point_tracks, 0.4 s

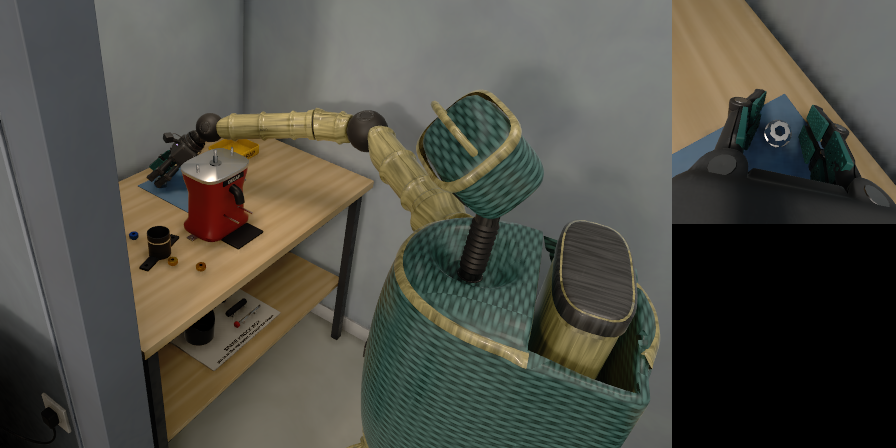R -554 -156 1777, -77 58 27, -15 -58 80, 56. Base. Camera 991, 10 -81 -57
0: (183.8, 149.1, 1.745)
1: (155.4, 178.9, 1.747)
2: (157.9, 166.6, 1.808)
base: (0.000, 0.000, 0.000)

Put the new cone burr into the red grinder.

0: (183.7, 151.6, 1.750)
1: (155.7, 178.8, 1.763)
2: (157.3, 170.9, 1.801)
